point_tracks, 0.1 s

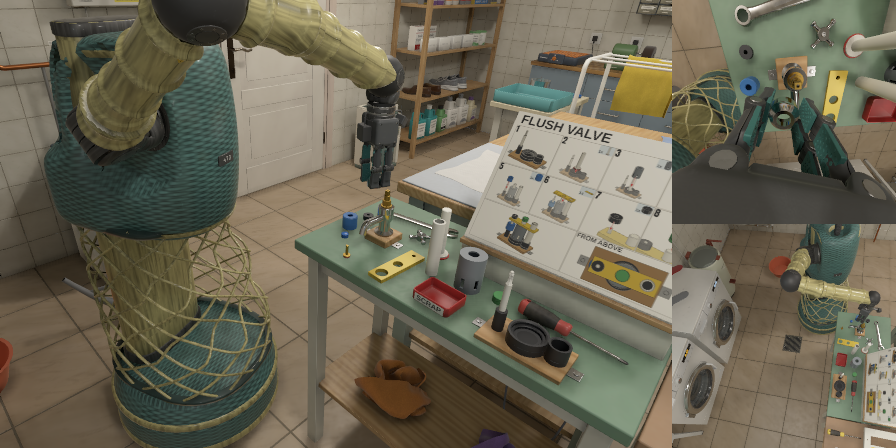R 93 -112 1063, -4 88 48, 40 45 -80, 34. Camera 587, 3 -87 -48
0: (378.4, 126.1, 1.006)
1: (369.1, 171.6, 1.085)
2: (379.7, 179.9, 1.042)

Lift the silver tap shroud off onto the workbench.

0: (371.3, 126.6, 1.004)
1: (363.2, 172.8, 1.079)
2: (371.8, 179.7, 1.044)
